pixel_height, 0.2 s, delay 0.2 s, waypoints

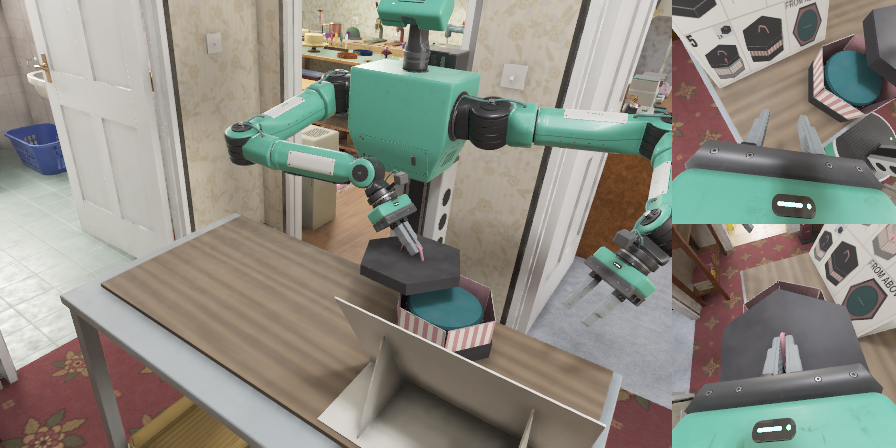R 200 559 930, 54 66 -53, -68 -3 -73, 6. L 484 559 718, -62 77 -15, -24 0 97, 42. Base. Camera 753, 2 48 88, 100 -4 0

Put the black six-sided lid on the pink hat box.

R444261190497497499494 L578309194501500500500 B500499500
